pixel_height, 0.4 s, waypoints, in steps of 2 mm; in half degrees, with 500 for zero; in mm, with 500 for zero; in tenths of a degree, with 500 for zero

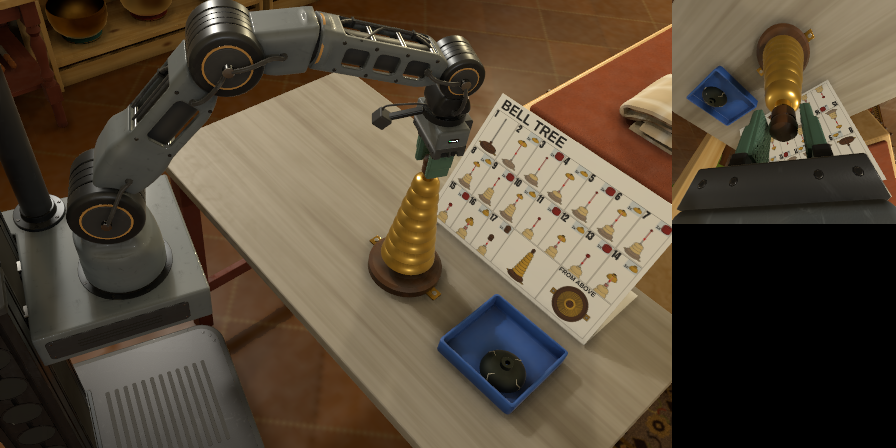R 220 702 787, 1 100 1, -27 0 96, 36. Base. Camera 1734, 6 74 67, 100 -8 0

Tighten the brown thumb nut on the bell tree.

R431160516498395499500 B500500500
